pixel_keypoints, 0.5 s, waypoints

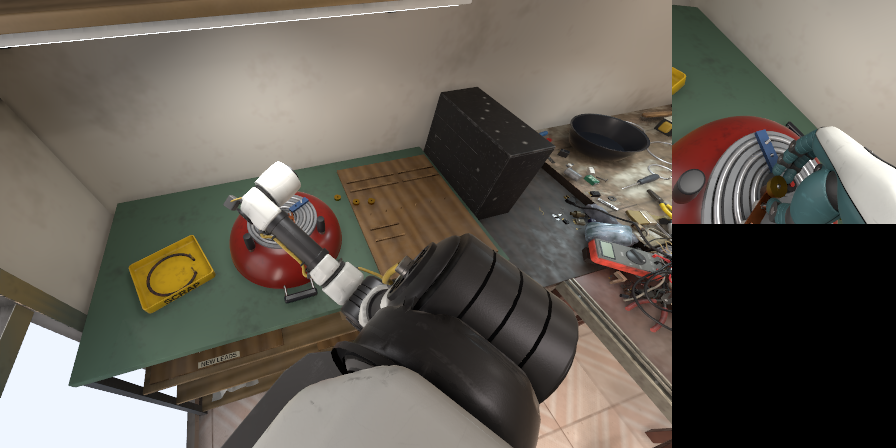R -178 -27 779, 0 63 78, -46 -69 56, 23, tips 14 25 124, 24 64 126, 6 63 126, -10 40 66, -21 39 59. Base. Head -51 51. Camera 732, 0 -63 -78

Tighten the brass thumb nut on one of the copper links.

R427437501436489508435481493t503527492i498488496m499488495r500500495l501500496 B500500500
